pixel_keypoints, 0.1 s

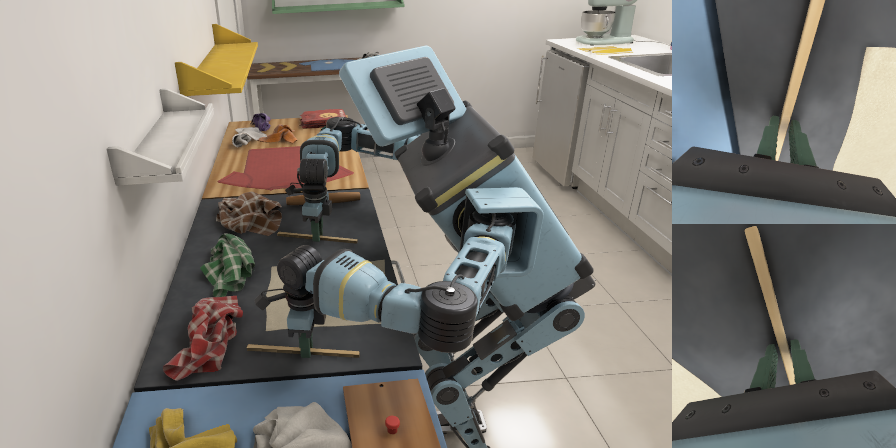R -55 33 1634, 4 87 49, 27 -48 84, 20. L -64 270 1187, 4 89 46, 13 -46 88, 16. Base. Camera 1600, -4 -88 -46

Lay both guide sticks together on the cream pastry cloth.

R479461500479519502483511498 L466616500471676498468689502
